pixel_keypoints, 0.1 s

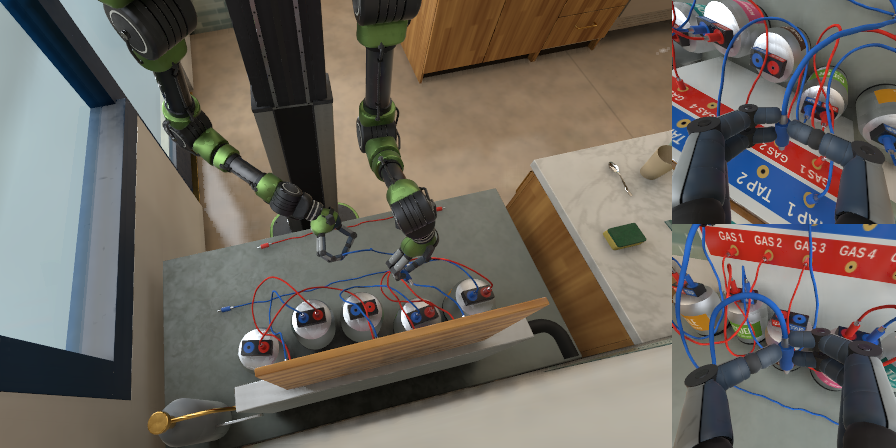R 23 97 1057, 46 89 -1, -84 44 -32, 6, tips 0 -10 126, 12 12 131, -12 14 130. L 174 128 955, -21 74 64, 86 -17 48, 6, tips 0 11 126, 12 -11 130, -12 -13 130. Base. Camera 1250, -3 -46 -89

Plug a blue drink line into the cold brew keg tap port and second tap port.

R501525476523580460517584464t500511494i500489494m500489494 L594560465575602472569603477t500486491i500512492m500514492 B500500500
